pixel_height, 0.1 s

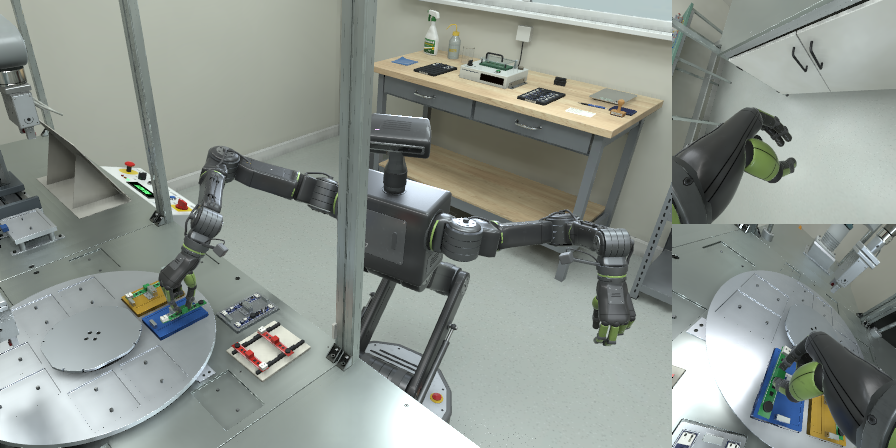R -371 879 1047, 4 100 -5, -78 0 -63, 3, tips 15 34 124, 16 59 125, 7 45 63, -10 42 56, -22 41 51. L 641 873 965, 11 97 21, 6 -21 97, 25, tips 15 -27 124, 24 -67 125, 7 -67 126, -10 -40 66, -21 -39 59. Base. Camera 939, 1 52 86, 100 -2 0

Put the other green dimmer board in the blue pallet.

R179306054500492500497t502520493i503481493m500499501r500500500l501500500 L598331066500500500501t500500500i500499499r500500500l500500500
